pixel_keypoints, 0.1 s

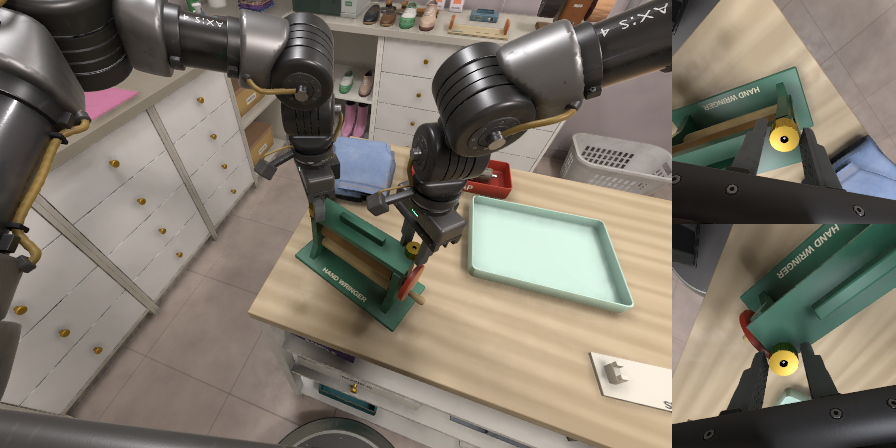R 139 45 522, 0 65 76, -42 -69 59, 36. L -40 -33 588, 0 65 76, -29 -73 62, 36. Base. Camera 590, 0 -65 -76

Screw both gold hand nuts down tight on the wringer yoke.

R593465501591548511563524490 L476402500470464493489485508 B500500500
